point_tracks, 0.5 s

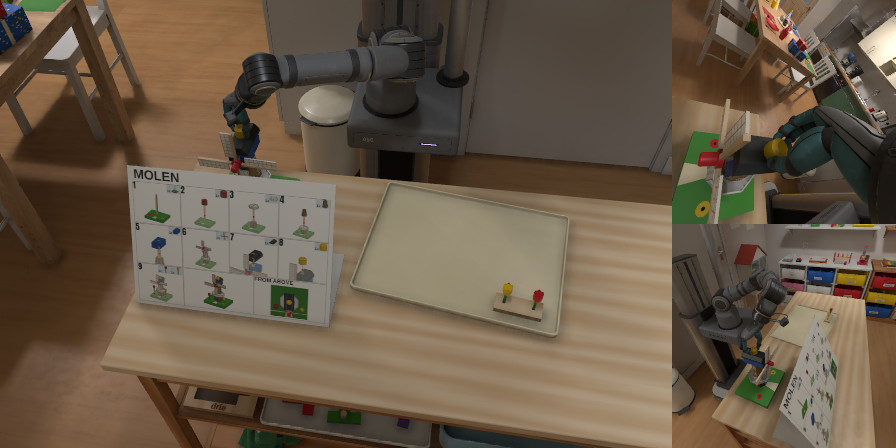R -206 -206 1293, 4 66 75, -64 -56 53, 20, tips 11 22 105, 21 55 106, 5 54 105. Base. Camera 1055, -5 -66 -75
0: (230.1, 81.5, 1.203)
1: (244.8, 132.3, 1.283)
2: (234.6, 123.5, 1.303)
3: (0.011, 0.022, 0.105)
4: (0.021, 0.055, 0.106)
5: (0.005, 0.054, 0.105)
base: (0.000, 0.000, 0.000)

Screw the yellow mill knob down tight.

0: (229.6, 80.7, 1.202)
1: (250.1, 129.3, 1.286)
2: (228.7, 125.6, 1.298)
3: (0.013, 0.016, 0.105)
4: (0.021, 0.061, 0.105)
5: (0.005, 0.060, 0.105)
